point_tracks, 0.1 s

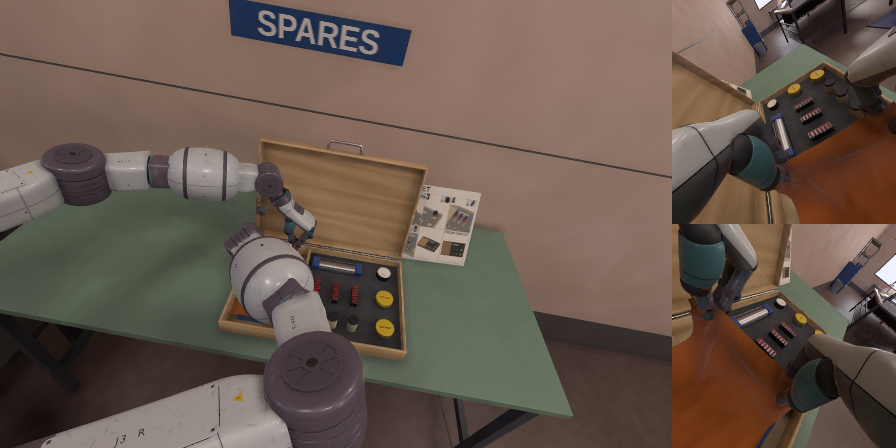R -159 204 943, -26 72 64, 95 9 28, 0, tips 21 51 154, 30 64 155, 8 60 154. L -134 66 1069, -22 72 66, -97 -18 -13, 0, tips 18 -51 153, 31 -61 154, 4 -60 154. Base. Camera 928, 13 -73 -67
0: (288.0, 266.3, 0.866)
1: (277.9, 291.9, 0.940)
2: (284.6, 292.1, 0.945)
3: (0.021, 0.051, 0.154)
4: (0.030, 0.064, 0.155)
5: (0.008, 0.060, 0.154)
10: (300.6, 216.3, 0.990)
11: (292.2, 242.1, 1.067)
12: (298.1, 243.1, 1.070)
13: (0.018, -0.051, 0.153)
14: (0.031, -0.061, 0.154)
15: (0.004, -0.060, 0.154)
base: (0.000, 0.000, 0.000)

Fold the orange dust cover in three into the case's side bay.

0: (285.9, 268.2, 0.870)
1: (277.1, 293.5, 0.946)
2: (284.0, 293.6, 0.951)
3: (0.027, 0.092, 0.134)
4: (0.028, 0.036, 0.142)
5: (0.007, 0.048, 0.148)
10: (298.1, 218.1, 0.995)
11: (291.1, 243.7, 1.074)
12: (297.0, 244.6, 1.076)
13: (0.027, -0.090, 0.134)
14: (0.028, -0.035, 0.141)
15: (0.007, -0.049, 0.148)
